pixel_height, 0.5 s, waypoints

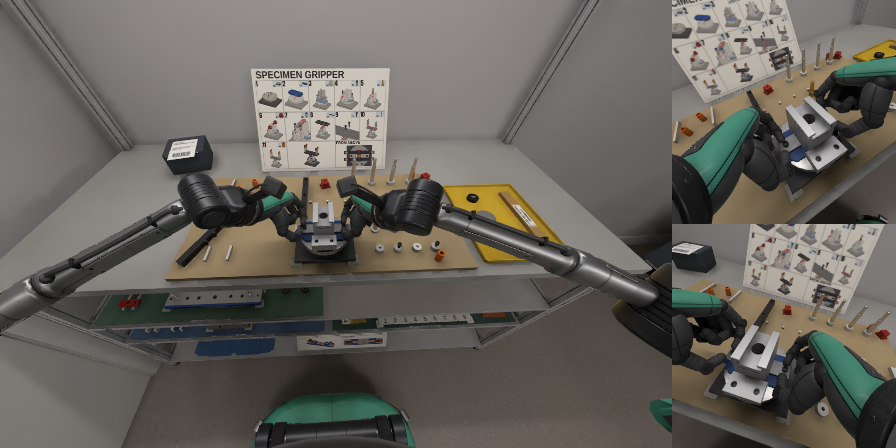R 18 386 330, -44 90 -1, 0 1 100, 4, tips 19 33 106, 19 61 107, 6 44 66, -10 41 59, -22 41 53. L -71 385 326, 45 89 -7, -14 -1 -99, 5, tips 17 -32 106, 18 -61 108, 6 -44 67, -9 -40 59, -22 -40 54. Base. Head -3 40. Camera 456, 1 74 67, 100 -1 0

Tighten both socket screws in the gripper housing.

R342227072500427502496t500515493i501488494m500500506r499499504l501499504 L303228073501427499495t501495500i500499500m500500507r499500507l500501505 B500500500
